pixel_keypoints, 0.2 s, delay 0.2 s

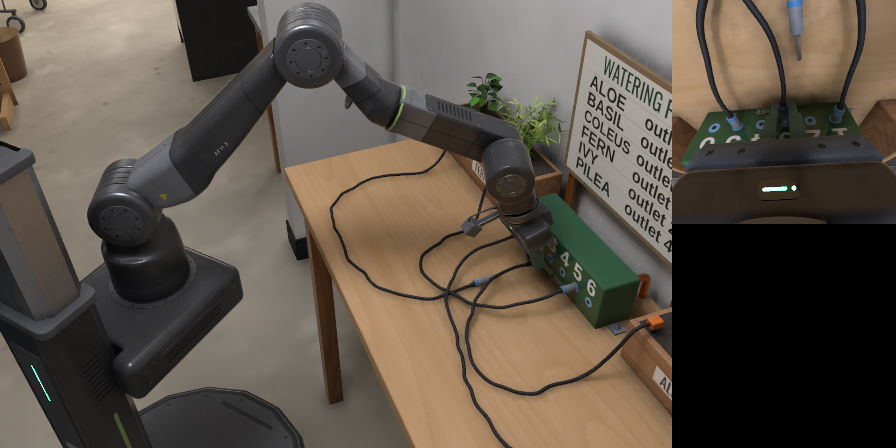R 359 63 1255, 38 66 65, -30 -58 76, 12. Base. Camera 905, -7 -78 -62

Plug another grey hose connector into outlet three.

R692481502709554504702540501 B500500500
